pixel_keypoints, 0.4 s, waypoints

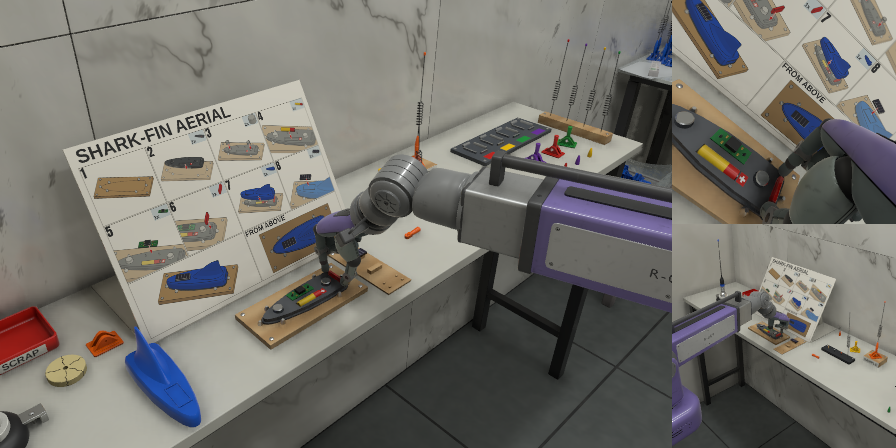R -1 77 982, 0 84 55, -67 -40 62, 13, tips 16 25 122, 16 72 123, 7 33 70, -8 28 64, -17 31 56. Base. Camera 629, 0 -84 -54

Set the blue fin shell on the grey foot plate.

R498455486506559485491544489t499498500i499501500m500503514r499501511l500501512 B500500500
